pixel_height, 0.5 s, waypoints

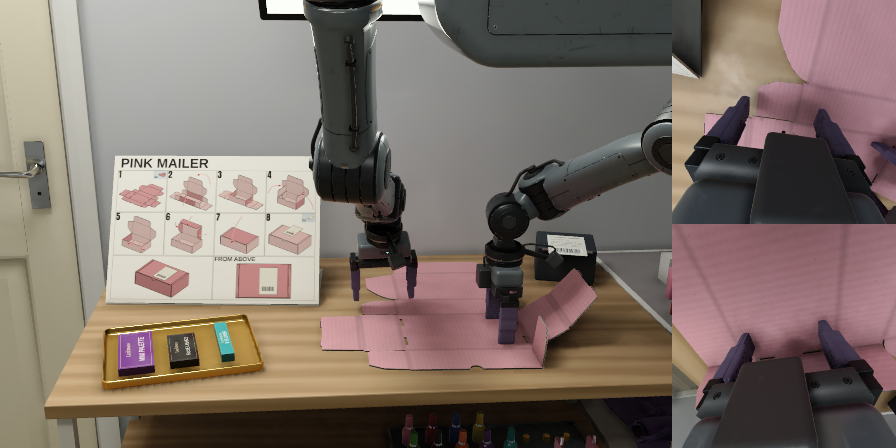R 297 640 1327, 0 100 0, -3 0 100, 93. L 90 612 1418, 3 97 26, 100 -4 3, 94. Base. Camera 655, 0 32 95, 100 0 0

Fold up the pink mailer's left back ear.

R499329006500500500501 L381297026500501500500 B500500500
